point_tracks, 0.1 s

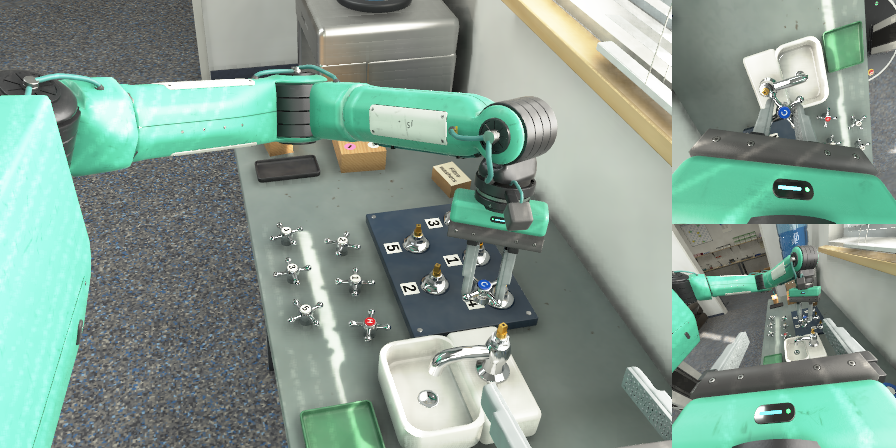R 179 133 535, -19 -49 85, 98 -7 17, 110. L 186 81 869, -8 90 43, -97 -17 18, 29. Camera 799, 1 -77 -64
0: (656.4, 527.4, 0.432)
1: (486.8, 403.8, 0.523)
2: (641.5, 384.4, 0.546)
10: (500.1, 200.6, 0.817)
11: (463.0, 283.5, 0.873)
12: (502.4, 291.0, 0.864)

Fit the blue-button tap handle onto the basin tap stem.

0: (656.2, 527.3, 0.432)
1: (486.6, 403.8, 0.523)
2: (641.4, 384.2, 0.546)
10: (520.6, 203.1, 0.818)
11: (486.9, 286.4, 0.874)
12: (518.9, 292.1, 0.867)
